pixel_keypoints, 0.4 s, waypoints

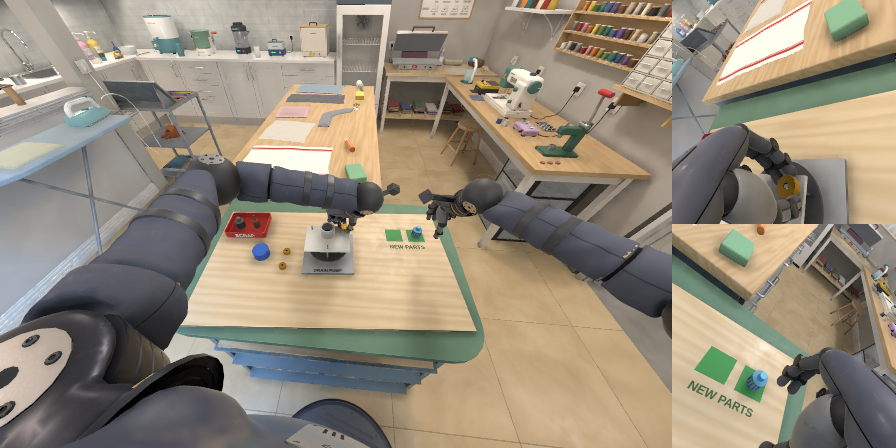R 294 3 671, 0 70 72, 12 -71 69, 59, tips 14 9 124, 24 84 126, 6 83 125, -10 40 66, -21 39 59. L 29 8 710, 0 70 72, 52 61 -60, 17, tips 15 -31 124, 23 -63 125, 6 -63 125, -10 -41 64, -21 -39 58. Base. Head 22 46. Camera 646, 0 -70 -72

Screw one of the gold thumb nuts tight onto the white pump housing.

R611453499598513504594488495t500500500i500500500m500501500r500500500l500500500 L509458500507506506508499495t501480492i499510497m500510496r500500496l501499496 B500500500
